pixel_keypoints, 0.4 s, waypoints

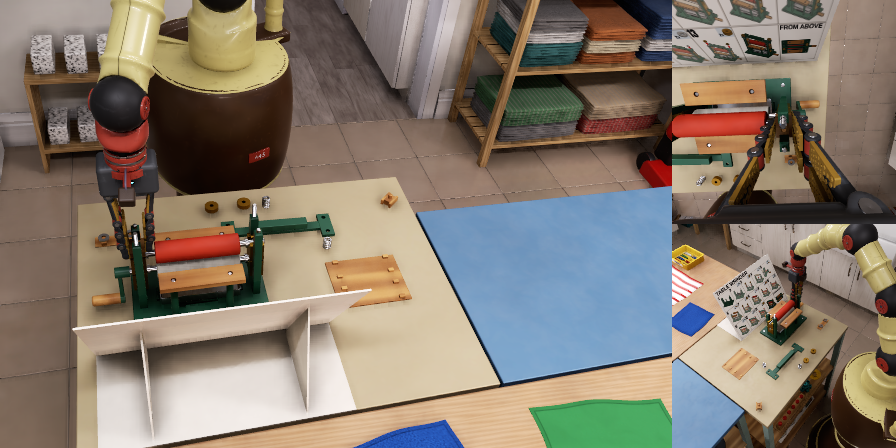R -347 30 1184, -10 74 66, -96 10 -26, 25. Base. Camera 1017, 11 -73 -68

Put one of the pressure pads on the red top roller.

R294444501318521503283526500 B500500500
